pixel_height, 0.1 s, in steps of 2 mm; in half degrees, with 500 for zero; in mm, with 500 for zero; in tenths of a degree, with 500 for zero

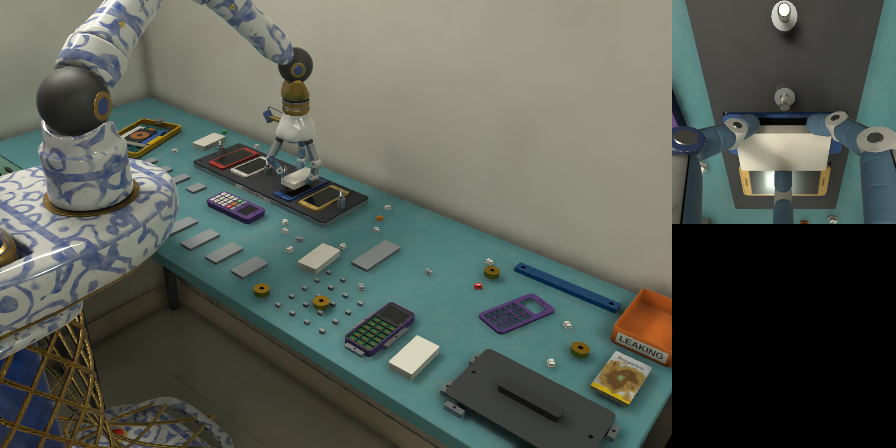R -75 663 1341, 0 100 -1, 95 0 32, 54, tips 0 -33 146, 28 15 146, -34 19 147. Base. Camera 1516, 1 51 86, 100 -2 0

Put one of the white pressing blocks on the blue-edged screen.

R296174424500500499485t500505498i495500499m508494498 B500500500
